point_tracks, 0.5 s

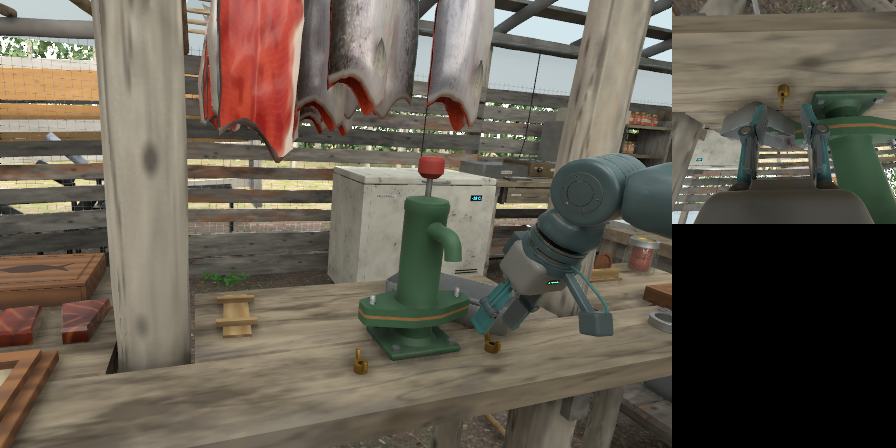R 227 134 565, -21 75 63, -94 3 -35, 42. Base. Camera 297, 6 -97 -23
0: (543.0, 259.2, 0.490)
1: (514.5, 316.1, 0.576)
2: (479.0, 321.0, 0.554)
base: (0.000, 0.000, 0.000)

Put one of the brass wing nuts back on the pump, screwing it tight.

0: (543.1, 282.0, 0.500)
1: (509.2, 333.9, 0.587)
2: (478.3, 342.3, 0.558)
